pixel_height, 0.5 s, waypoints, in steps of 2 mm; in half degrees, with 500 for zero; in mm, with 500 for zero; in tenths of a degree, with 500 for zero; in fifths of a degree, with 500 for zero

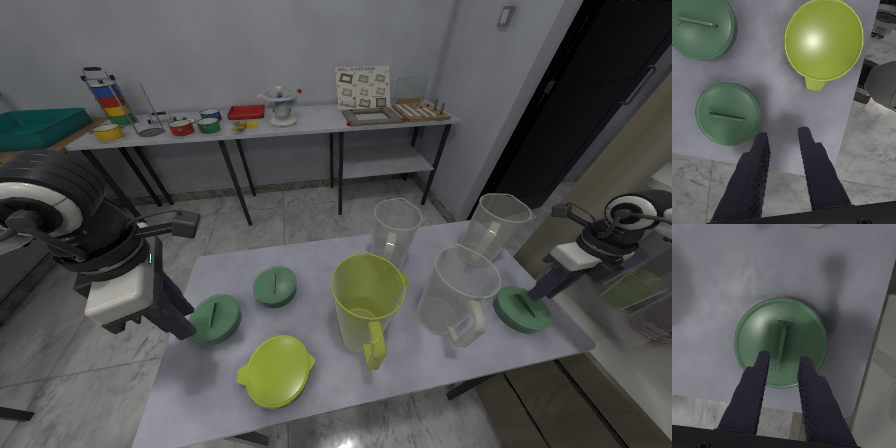R 495 489 279, 1 100 0, 98 -1 20, 30. L -254 374 164, 0 100 0, 49 0 -87, 30. Base. Head 0 43. Camera 1350, 0 68 73, 100 0 0

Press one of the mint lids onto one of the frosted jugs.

R526302405500501500500 L184319488 B500500500
